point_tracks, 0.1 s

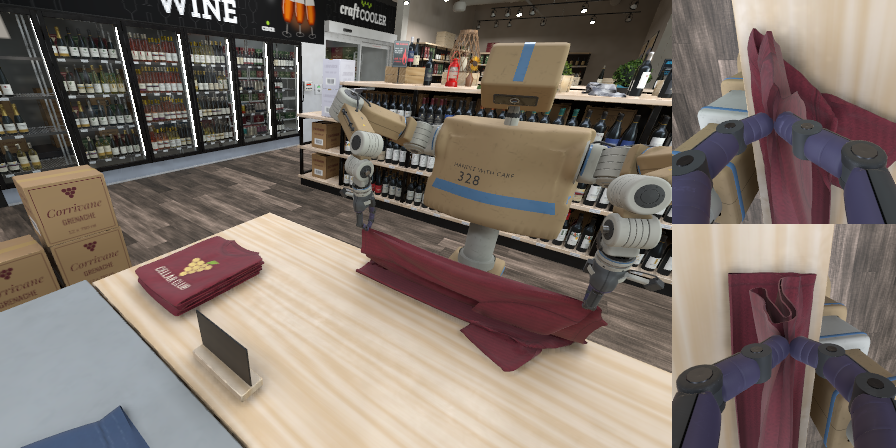R 107 9 1085, 16 75 64, 59 -60 54, 0, tips 0 -4 146, 0 11 146. L 596 189 748, 17 75 64, -60 59 -54, 0, tips 0 2 145, 0 -15 146. Base. Camera 1469, 3 -90 -44
0: (362.4, 197.7, 1.008)
1: (364.6, 227.3, 1.080)
2: (367.8, 223.9, 1.091)
3: (0.000, -0.004, 0.146)
4: (0.000, 0.011, 0.146)
10: (605.6, 269.6, 0.671)
11: (585.5, 305.8, 0.743)
12: (587.0, 299.7, 0.754)
13: (0.000, 0.002, 0.145)
14: (0.000, -0.015, 0.146)
base: (0.000, 0.000, 0.000)

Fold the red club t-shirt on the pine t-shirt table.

0: (359.5, 202.3, 1.005)
1: (361.6, 232.0, 1.076)
2: (364.8, 228.6, 1.087)
3: (0.000, 0.024, 0.127)
4: (0.000, -0.030, 0.119)
10: (603.0, 276.9, 0.668)
11: (583.1, 313.3, 0.738)
12: (584.5, 307.1, 0.749)
13: (0.000, -0.024, 0.126)
14: (0.000, 0.026, 0.120)
